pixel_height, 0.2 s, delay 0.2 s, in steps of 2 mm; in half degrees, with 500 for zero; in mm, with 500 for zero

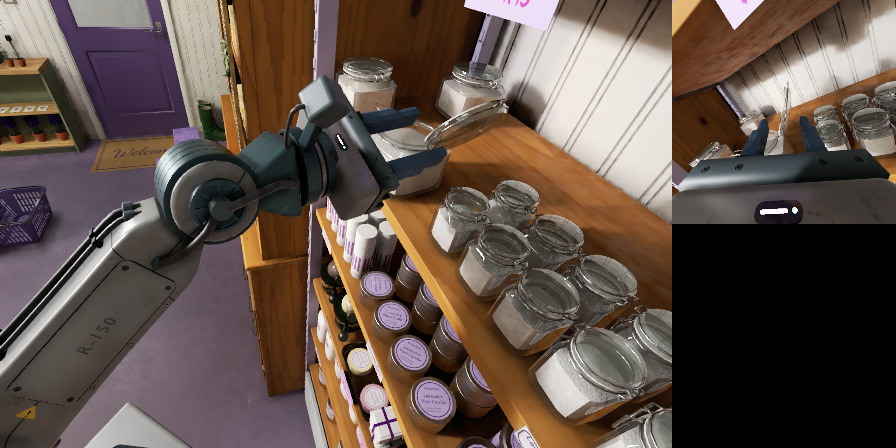R 102 172 334, 86 0 51, 47 39 -79, 44. Camera 1926, 5 67 74, 100 -7 0

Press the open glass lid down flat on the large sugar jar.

R453128878500500500500
